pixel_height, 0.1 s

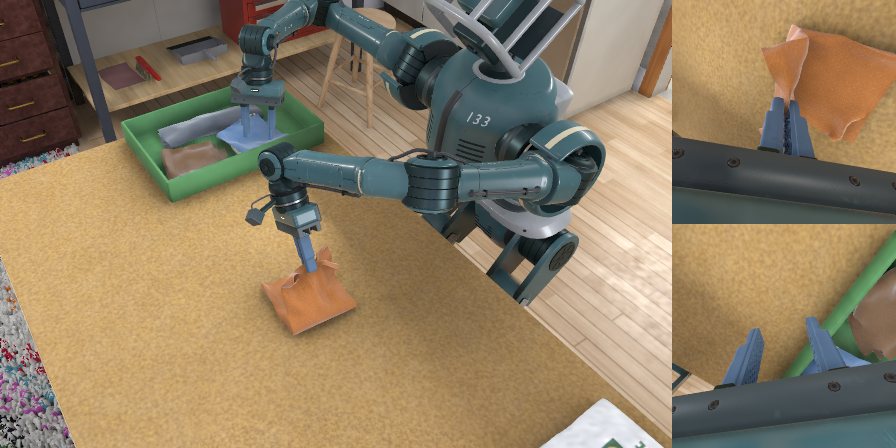R -170 836 1185, -3 97 -23, -99 1 16, 46. L -45 890 824, 26 86 -44, -44 51 74, 4. Base. Camera 999, 0 69 73, 100 -1 0

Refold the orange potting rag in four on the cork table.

R258132163 L304262100494501497501 B500500500
